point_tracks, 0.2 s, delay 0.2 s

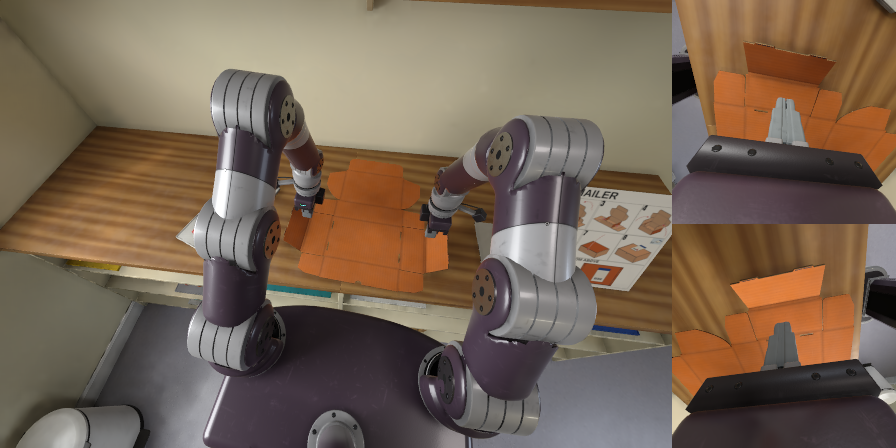R 275 26 772, 8 54 84, -19 84 -52, 0. L -85 -34 808, -8 51 86, 19 -84 51, 0. Base. Head 12 58. Camera 785, 0 -53 -85
0: (440.3, 207.9, 0.671)
1: (429.8, 229.1, 0.777)
2: (429.7, 235.0, 0.767)
10: (306.4, 187.0, 0.705)
11: (307.7, 209.0, 0.813)
12: (306.1, 214.4, 0.803)
base: (0.000, 0.000, 0.000)
head: (0.207, 1.006)

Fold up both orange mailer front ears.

0: (441.1, 217.0, 0.659)
1: (430.3, 237.3, 0.765)
2: (430.3, 243.4, 0.755)
10: (303.1, 195.4, 0.695)
11: (305.0, 215.9, 0.804)
12: (302.9, 222.8, 0.791)
base: (0.000, 0.000, -0.001)
